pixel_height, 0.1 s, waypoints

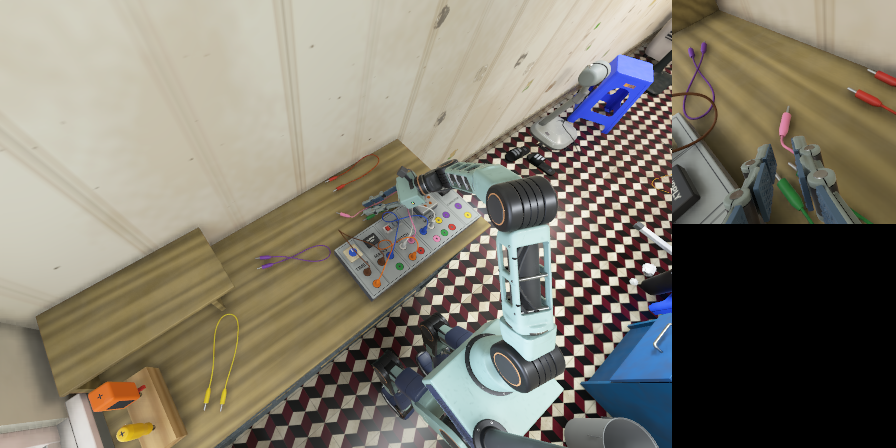R 150 888 541, -77 64 -4, -6 -1 100, 20. Base. Camera 952, 4 88 47, 100 -4 0

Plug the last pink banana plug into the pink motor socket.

R369206064500500500500 B500499500
